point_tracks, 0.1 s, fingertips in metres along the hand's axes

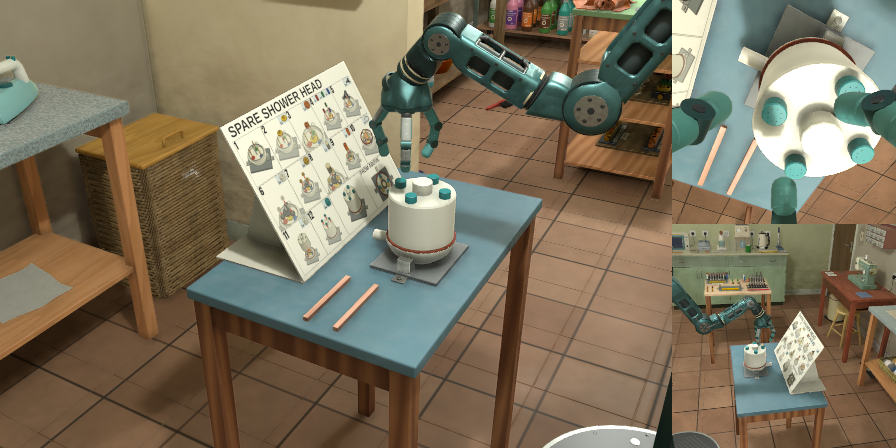R 130 -130 1386, 2 88 48, 82 26 -51, 72, tips 0 -45 152, 38 22 153, -38 22 153. Base. Camera 766, -2 -88 -48
0: (405.9, 91.8, 1.328)
1: (383.5, 148.4, 1.410)
2: (426.3, 158.8, 1.363)
3 thumb: (0.000, -0.045, 0.152)
4 index: (0.038, 0.022, 0.153)
5 middle: (-0.038, 0.022, 0.153)
base: (0.000, 0.000, 0.000)

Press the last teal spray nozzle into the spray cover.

0: (412.8, 81.7, 1.328)
1: (382.9, 137.1, 1.418)
2: (441.1, 150.6, 1.354)
3 thumb: (0.000, -0.062, 0.152)
4 index: (0.054, 0.031, 0.153)
5 middle: (-0.054, 0.031, 0.153)
